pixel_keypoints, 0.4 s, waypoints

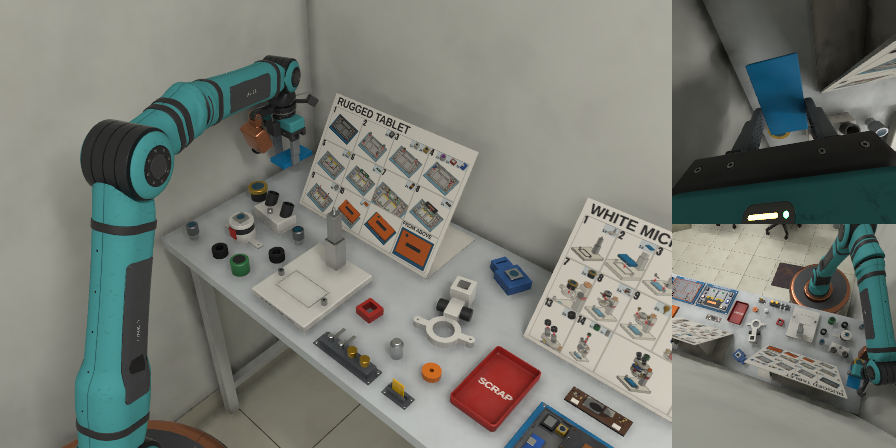R -128 -181 1563, 3 78 62, 70 43 -58, 55. Base. Camera 934, -3 -78 -62

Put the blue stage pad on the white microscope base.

R428341447426397450440414448 B501500500
